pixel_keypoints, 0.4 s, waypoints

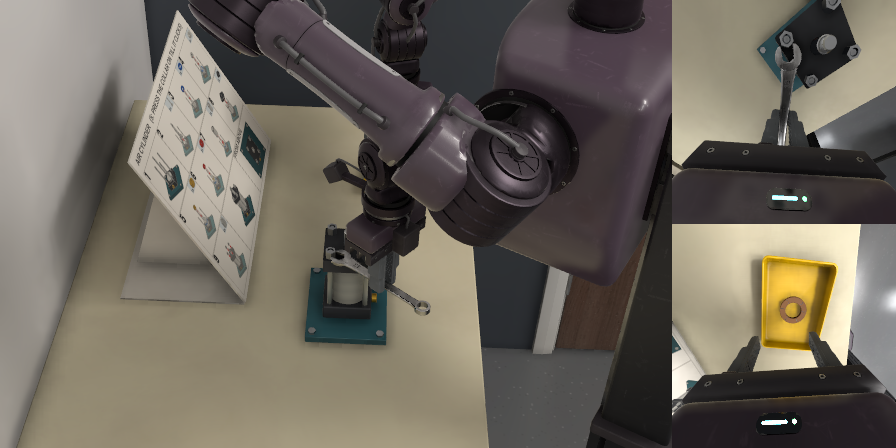R 97 -132 1793, -2 76 65, 99 9 -8, 70. L 64 75 1459, -2 76 65, 69 -46 56, 12. Base. Camera 1995, 2 -76 -65

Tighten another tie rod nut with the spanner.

R560293499530379499583386499 L549475503549569500541580505 B500500500
